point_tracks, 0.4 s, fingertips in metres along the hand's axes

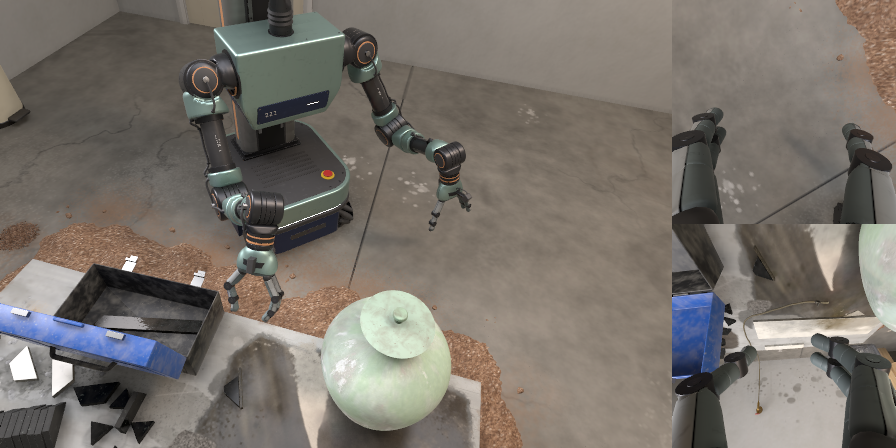R -189 191 934, -16 96 23, 97 20 -14, 60, tips 0 -39 145, 12 38 146, -12 38 146. L 372 -25 1373, 17 74 65, -84 46 -30, 126, tips 0 75 145, 12 -74 147, -12 -74 147. Camera 1226, 6 -67 -74
0: (256.9, 257.7, 0.907)
1: (233.8, 304.2, 0.939)
2: (267.3, 312.3, 0.928)
3 thumb: (0.000, -0.039, 0.145)
4 index: (0.012, 0.038, 0.146)
5 middle: (-0.012, 0.038, 0.146)
10: (448.4, 186.2, 1.295)
11: (431.2, 225.6, 1.351)
12: (464.7, 205.4, 1.395)
13 thumb: (0.000, 0.075, 0.145)
14 index: (0.012, -0.074, 0.147)
15 middle: (-0.012, -0.074, 0.147)

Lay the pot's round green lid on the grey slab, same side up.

0: (293.2, 245.1, 0.879)
1: (273.1, 298.6, 0.899)
2: (310.2, 298.8, 0.908)
4 index: (0.012, 0.039, 0.146)
